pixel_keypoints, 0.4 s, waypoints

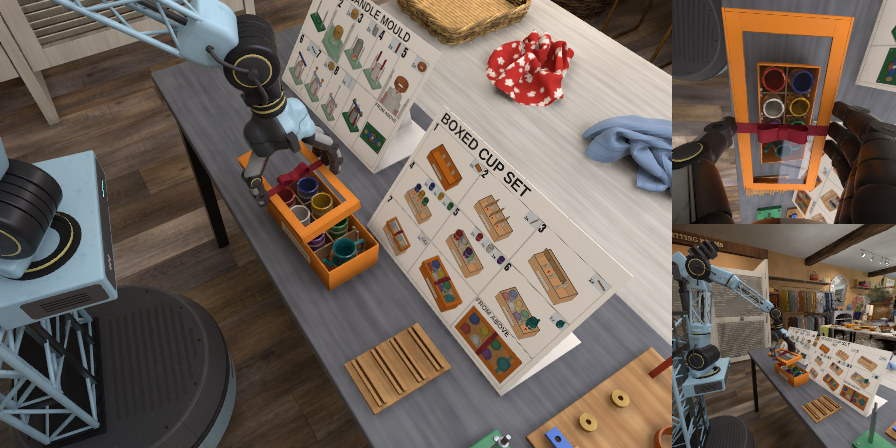R -78 -91 955, 16 56 81, 81 -54 21, 119, tips 0 -74 176, 30 69 178, 0 69 178, -30 69 178. Base. Camera 863, 0 -61 -80

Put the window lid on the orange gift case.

R458400522434487512490444523t500508502i500497501m500493501r500496500
